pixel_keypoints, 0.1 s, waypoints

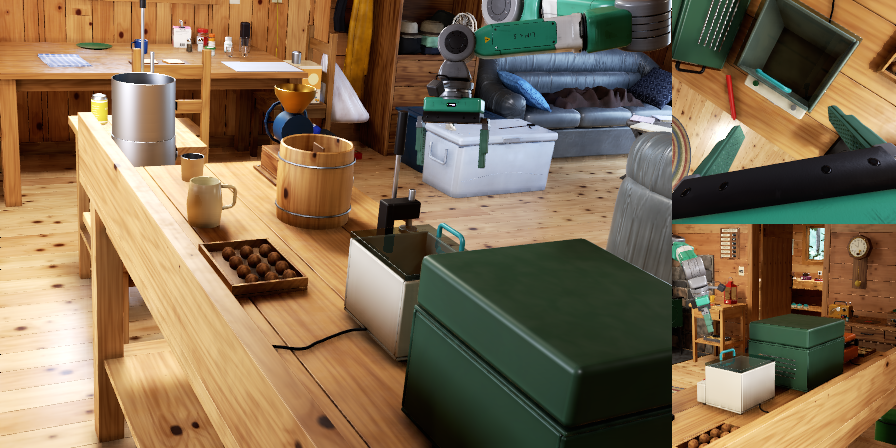R 224 -123 1628, -5 100 7, -94 -7 34, 110. Base. Camera 751, 8 -94 -34

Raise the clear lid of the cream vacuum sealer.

R601334507639421515574428481 B500500500
